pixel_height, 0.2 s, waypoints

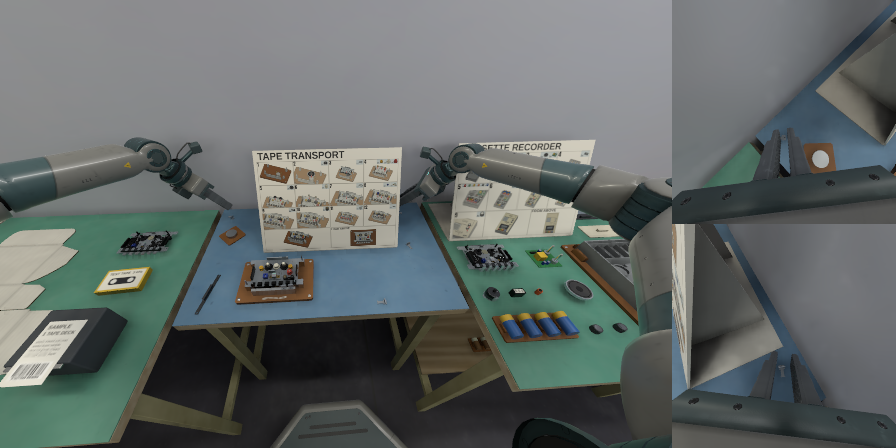R 224 502 626, -47 82 32, 52 -4 85, 24. L -374 483 586, 26 89 37, 83 -1 -56, 13. Base. Camera 555, 0 70 71, 100 0 0

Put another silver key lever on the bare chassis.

R397204038501500500500 L226207051502498500500 B500500500
